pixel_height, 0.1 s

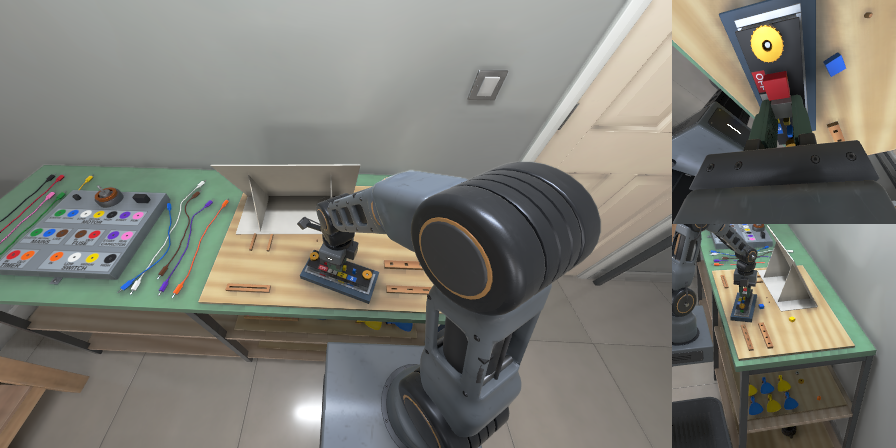R 3 570 346, 0 100 0, 38 0 93, 20. Base. Head 2 50. Camera 660, 0 77 64, 100 0 0

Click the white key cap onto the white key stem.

R336261091500500500515 B500500500
